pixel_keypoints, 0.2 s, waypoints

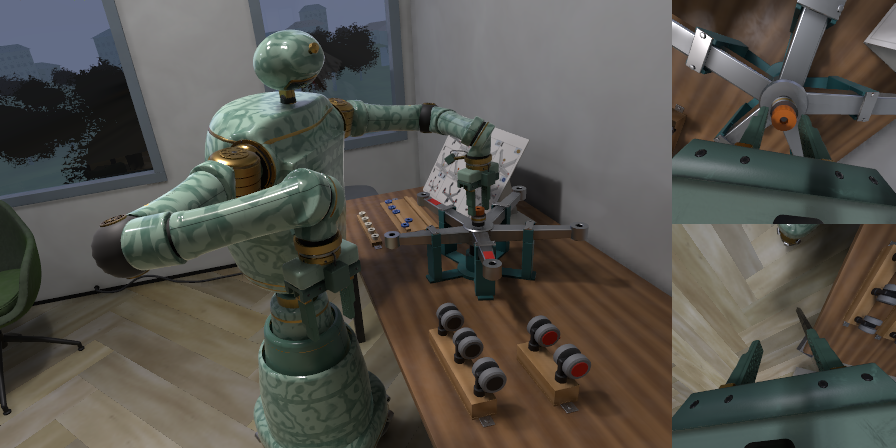R -8 153 727, 13 90 42, 76 -36 54, 63. L 394 -44 1272, 14 90 41, 84 -33 44, 43. Base. Camera 737, -13 -90 -41

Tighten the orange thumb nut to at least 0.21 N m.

R483544500 L640413501643468508637481492 B500500500
